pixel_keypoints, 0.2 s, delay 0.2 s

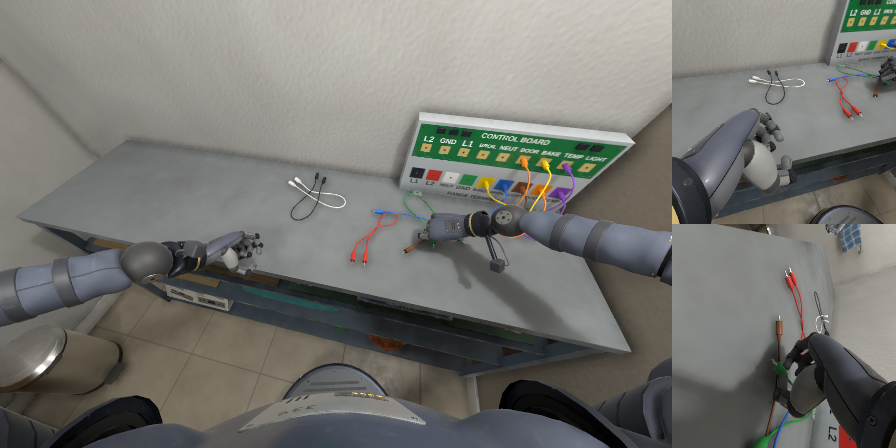R 295 42 702, 4 21 98, -100 -6 6, 3, tips 18 33 106, 18 58 108, 7 45 63, -10 42 56, -22 41 51. L -194 93 570, 57 57 59, -14 78 -61, 13, tips 17 -27 107, 17 -67 107, 7 -44 74, -10 -40 66, -22 -39 60. Base. Head -2 52. Camera 595, 0 -62 -79

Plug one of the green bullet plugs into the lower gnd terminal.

R597504503588517500584516501t500507496i502492495m500500500r500500500l501499501 L381515501419564496425543505t500500500i501500500m500500500r500500500l500500499 B500500500
